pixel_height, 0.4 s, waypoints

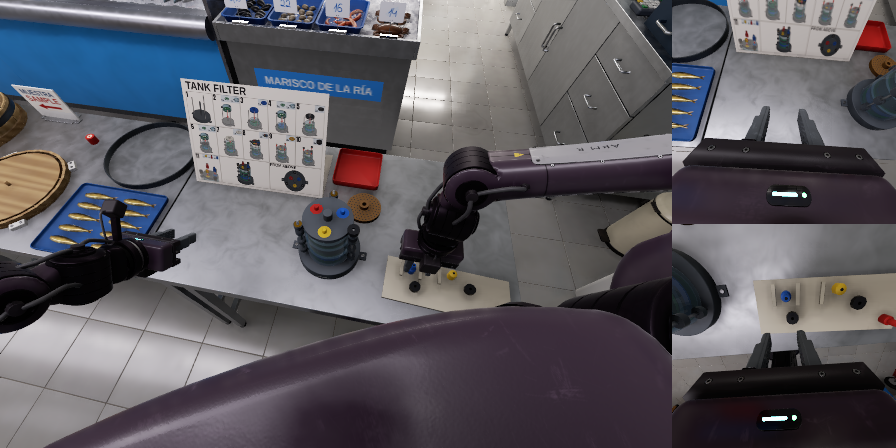R 185 587 244, 0 100 -1, 98 0 -20, 37. L -335 525 291, 14 70 70, 98 0 -19, 40. Base. Head -17 58. Camera 712, 0 85 52, 100 0 0

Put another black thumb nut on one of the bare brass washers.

R417282047501497500500 L179235187 B500500500
